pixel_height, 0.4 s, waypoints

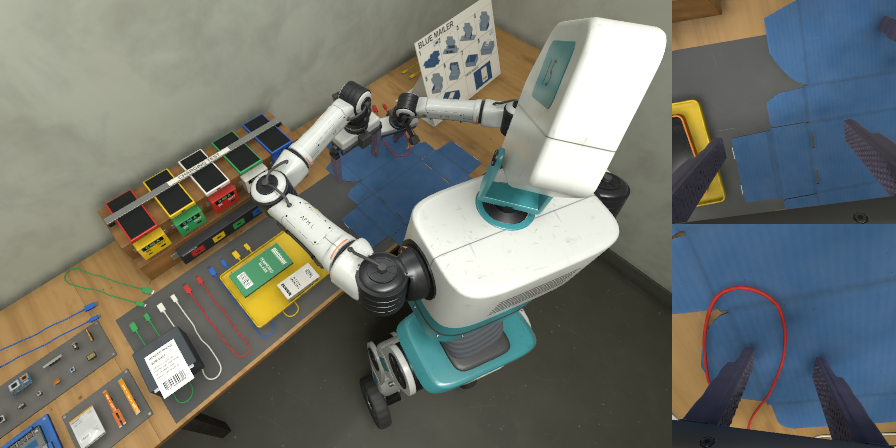R 164 1030 969, -13 93 35, -94 0 -34, 64. L 53 892 746, 6 100 4, 77 -7 64, 128. Base. Camera 1049, -1 85 52, 100 1 0

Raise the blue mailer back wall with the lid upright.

R385140020500500500492 L356164158 B500500500
